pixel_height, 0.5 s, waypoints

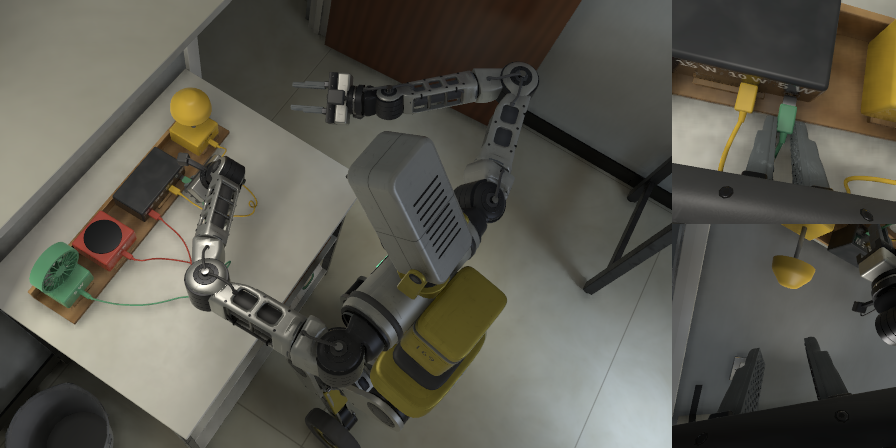R 60 1234 864, -96 23 16, -3 49 -87, 40. L -184 1480 755, -47 84 28, 51 0 86, 15. Base. Camera 1516, 11 91 41, 99 -12 0

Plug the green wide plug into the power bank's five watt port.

L188180036500500500485 B500500500
